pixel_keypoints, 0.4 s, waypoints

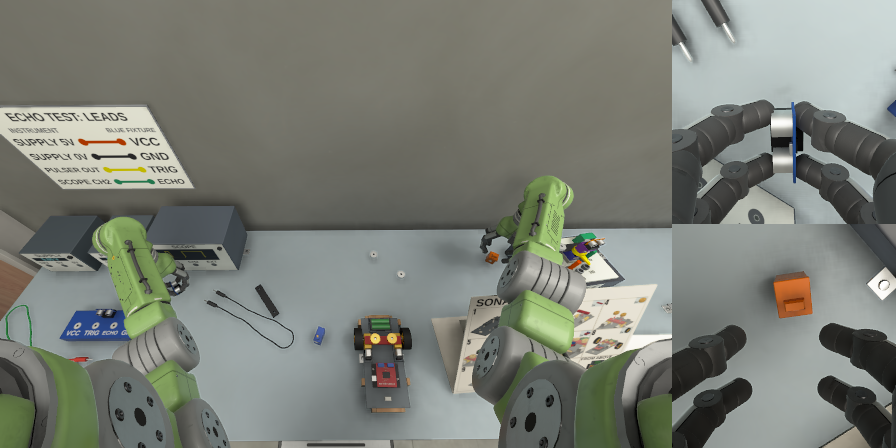R 511 86 832, 0 62 78, 79 48 -38, 42, tips 19 -29 147, 18 29 147, -18 29 147, -18 -29 147. L -479 185 782, 0 62 78, -79 49 -38, 8, tips 18 11 147, 18 -13 147, -18 -11 146, -18 13 146. Base. Head 0 52. Camera 1603, 0 -62 -79

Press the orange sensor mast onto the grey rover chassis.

R680506502651533500668547504t500500500i500500500m500500500r500500500 L317561500336594502342588498t500487494i500518492m500516493r500484493 B500500500
